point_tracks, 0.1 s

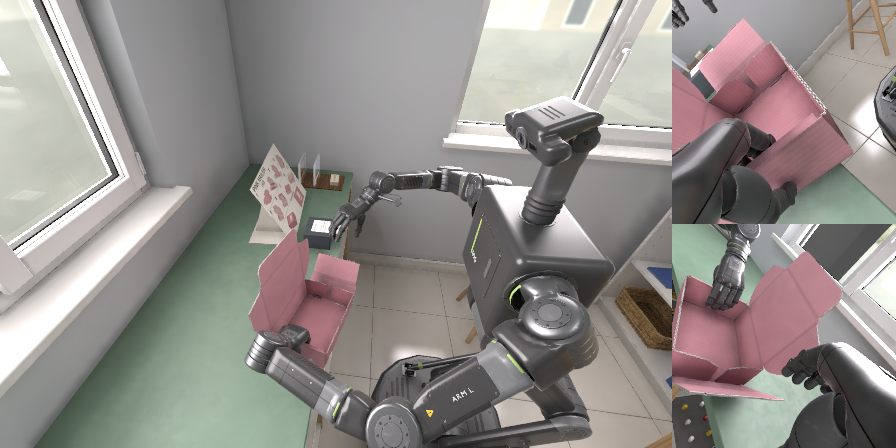R 39 41 1081, -27 86 42, -74 10 -67, 85, tips 15 -4 125, 21 97 126, 4 96 126, -13 97 122, -27 95 107. L -102 368 877, -1 76 65, -39 60 -70, 4, tips 16 -44 122, 22 -63 124, 5 -63 123, -12 -64 120, -27 -64 109. Base. Camera 1611, 3 -79 -61
0: (356.5, 204.0, 1.030)
1: (356.6, 233.0, 1.116)
2: (335.0, 236.7, 1.046)
3: (0.015, -0.004, 0.125)
4: (0.021, 0.097, 0.126)
5: (0.004, 0.096, 0.126)
6: (-0.013, 0.097, 0.122)
7: (-0.027, 0.095, 0.107)
10: (295.6, 331.1, 0.799)
11: (296.6, 357.6, 0.869)
12: (300.6, 350.0, 0.886)
13: (0.016, -0.044, 0.122)
14: (0.022, -0.063, 0.124)
15: (0.005, -0.063, 0.123)
16: (-0.012, -0.064, 0.120)
17: (-0.027, -0.064, 0.109)
base: (0.000, 0.000, 0.000)

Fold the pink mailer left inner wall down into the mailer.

0: (356.5, 204.0, 1.030)
1: (356.5, 233.0, 1.116)
2: (335.0, 236.7, 1.046)
3: (0.015, -0.004, 0.124)
5: (0.004, 0.097, 0.126)
7: (-0.028, 0.098, 0.105)
10: (296.5, 331.1, 0.799)
11: (297.8, 357.1, 0.870)
12: (300.9, 350.7, 0.884)
13: (0.017, -0.061, 0.113)
14: (0.021, -0.048, 0.119)
15: (0.005, -0.059, 0.122)
16: (-0.012, -0.062, 0.120)
